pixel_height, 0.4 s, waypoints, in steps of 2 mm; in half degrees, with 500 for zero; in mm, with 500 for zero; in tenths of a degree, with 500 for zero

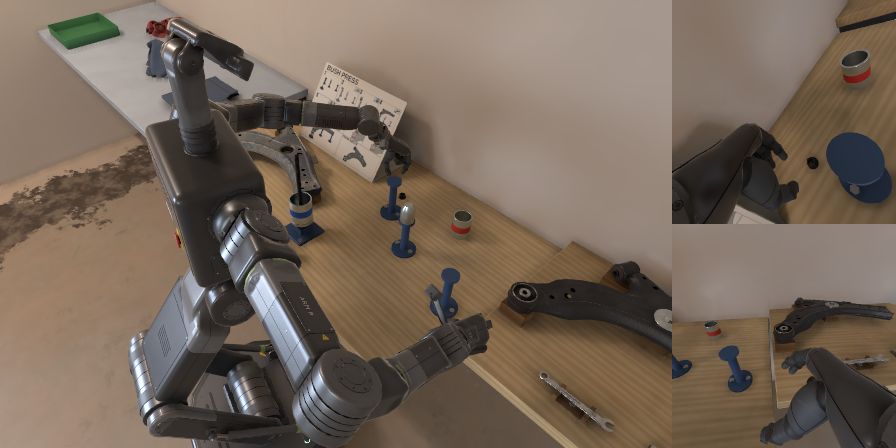R 255 917 641, -14 81 57, 97 -2 26, 86, tips 15 -4 124, 24 97 125, 6 97 125, -10 40 66, -22 39 60. L 189 980 1306, -3 100 -2, -97 -3 -24, 20, tips 15 -22 124, 15 -71 126, 6 -44 74, -10 -40 66, -21 -39 60. Base. Camera 1833, -1 68 73, 100 1 0

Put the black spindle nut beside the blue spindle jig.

R454326458500501500501t500500500i500500500m501501500r500500500l500500500 L403178414503508497500t500500500i500500500m500500501r500500500l500501500 B500500500
